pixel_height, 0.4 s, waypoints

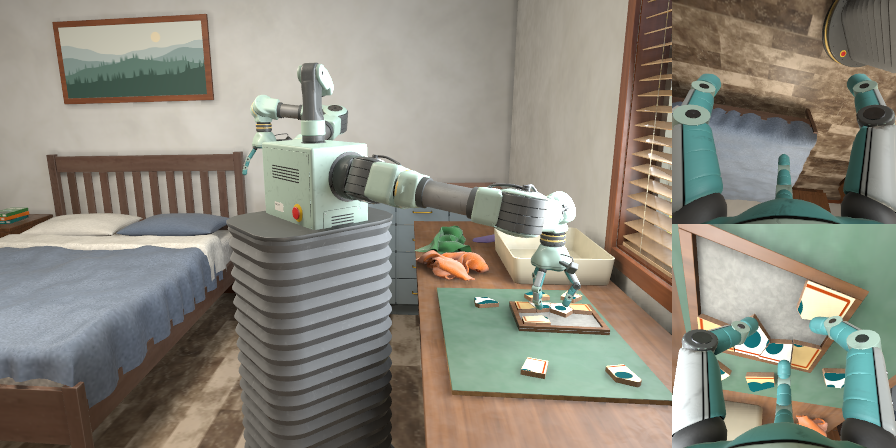R 532 517 1250, 0 100 0, -94 0 35, 67, tips 0 -41 147, 36 20 147, -36 21 147. L -274 261 1975, 0 100 0, 56 0 -83, 142, tips 0 82 147, 71 -41 147, -71 -41 147. Base. Camera 584, -1 23 97, 100 3 0

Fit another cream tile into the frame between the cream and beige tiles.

R566284071499581500501i500500500m500500500 L266170323 B500500500
